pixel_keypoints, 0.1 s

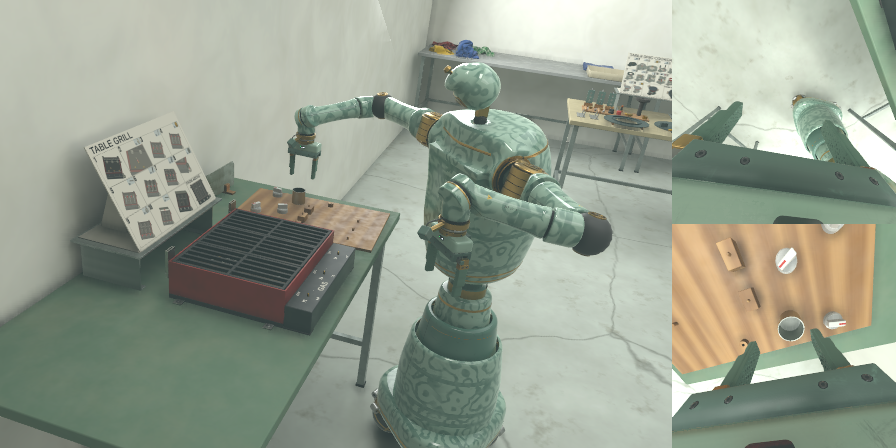R -122 -185 2264, -10 90 41, -94 -22 25, 72. L 247 125 1435, -10 91 41, -37 -42 83, 110. Base. Camera 925, 10 -90 -42

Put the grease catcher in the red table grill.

R469376500 L614511499591559500620602500 B494490512
